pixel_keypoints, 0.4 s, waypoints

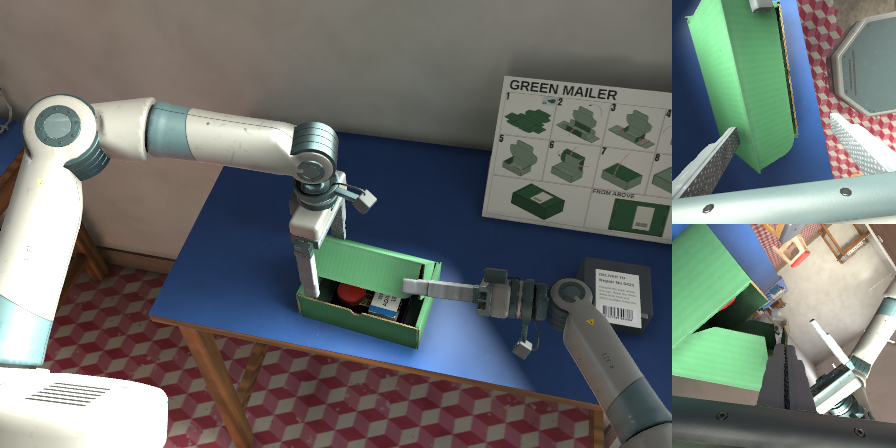R 127 106 1102, -96 -10 28, -28 3 -96, 2. L -18 63 1121, 6 64 77, -35 73 -58, 120. Base. Camera 1080, -6 -64 -76

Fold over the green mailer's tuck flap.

R643603490572591482572587487 L483486500 B500500500
